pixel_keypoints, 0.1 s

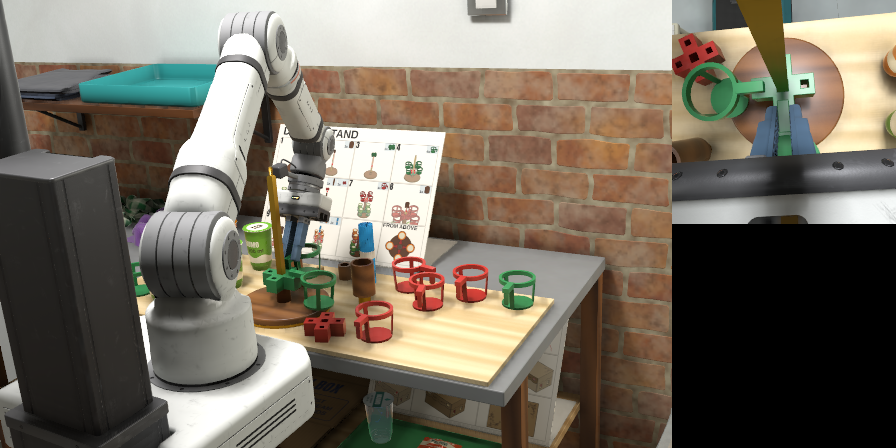R -86 58 1726, -19 97 -13, -86 -10 50, 11. Camera 714, -8 -94 -32

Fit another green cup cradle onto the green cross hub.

R467458501460549502450546500
